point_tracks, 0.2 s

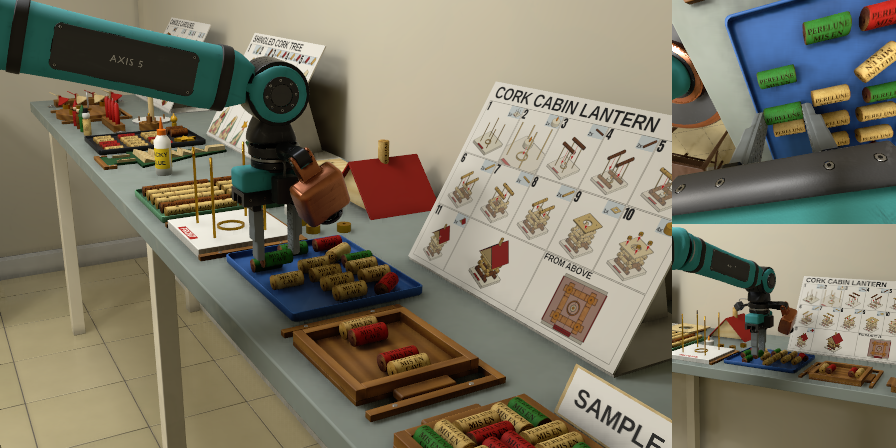R -85 34 1122, 0 95 31, 88 -15 45, 43. Camera 431, 0 -95 -31
0: (273.1, 164.7, 1.084)
1: (254.8, 250.3, 1.107)
2: (295.4, 243.0, 1.136)

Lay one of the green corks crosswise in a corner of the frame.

0: (282.6, 155.6, 1.035)
1: (266.8, 246.6, 1.054)
2: (301.7, 236.8, 1.092)
